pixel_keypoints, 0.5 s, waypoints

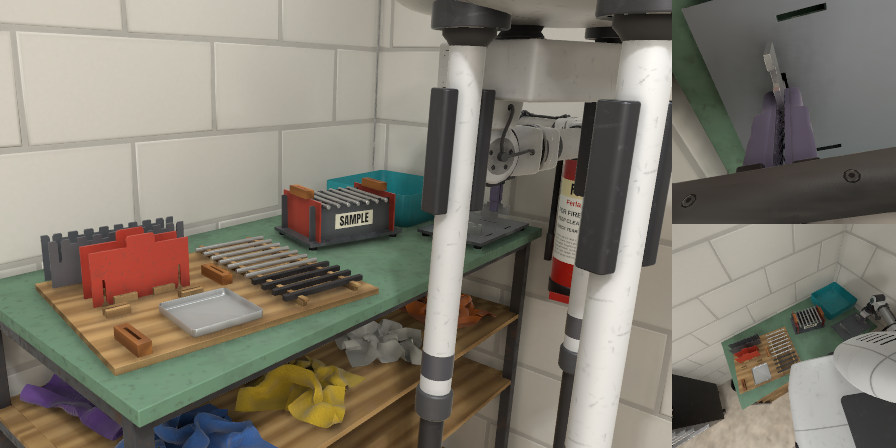R 428 -47 1574, -2 97 26, -66 18 -73, 4. Base. Camera 413, 2 -97 -26

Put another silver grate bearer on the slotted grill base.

R660409501658475499655476502 B500500500
